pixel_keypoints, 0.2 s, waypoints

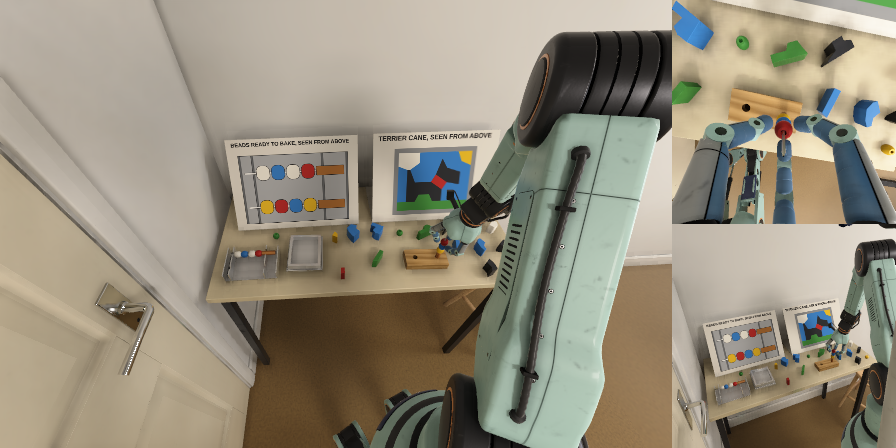R 319 50 820, -6 44 90, 96 28 -8, 27, tips 0 -23 147, 18 11 147, -17 10 146. Base. Camera 1519, 0 -66 -75

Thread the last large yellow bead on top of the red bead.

R627497500598520500618529499t500497500i505502500m495503501 B500500500
